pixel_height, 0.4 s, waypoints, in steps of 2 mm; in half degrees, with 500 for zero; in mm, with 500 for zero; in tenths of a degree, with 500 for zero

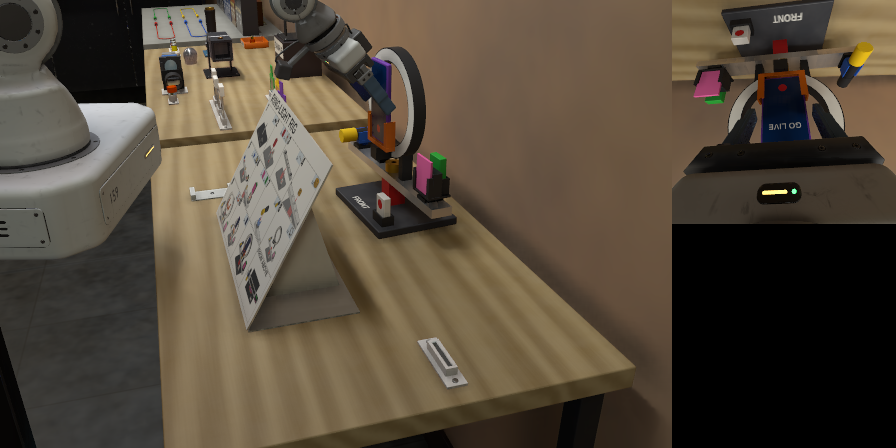R 60 295 1071, 57 79 21, -35 0 94, 80. Base. Camera 1220, -1 44 90, 100 2 0

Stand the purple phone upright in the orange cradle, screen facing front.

R349075484499501499500 B500500500
